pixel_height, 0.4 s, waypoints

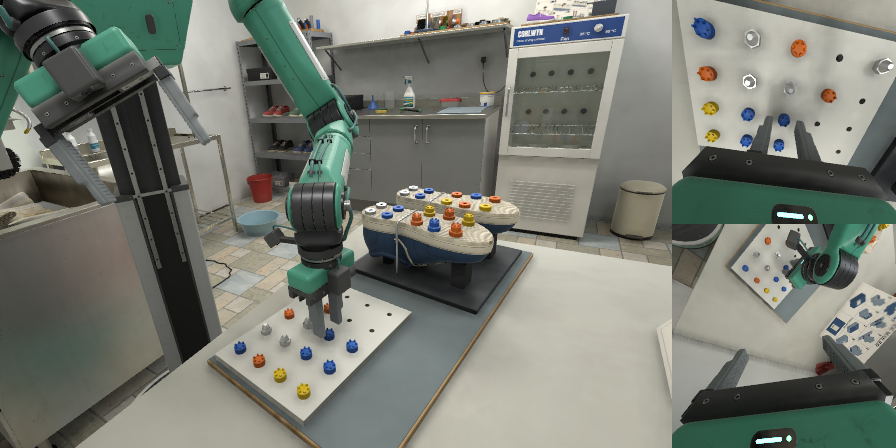R -204 74 384, 46 88 -10, 86 -42 30, 110. L -41 384 499, 0 100 0, 64 0 76, 32. Base. Camera 439, -3 38 92, 100 7 0

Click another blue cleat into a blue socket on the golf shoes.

L328329039500500500500 B500500500
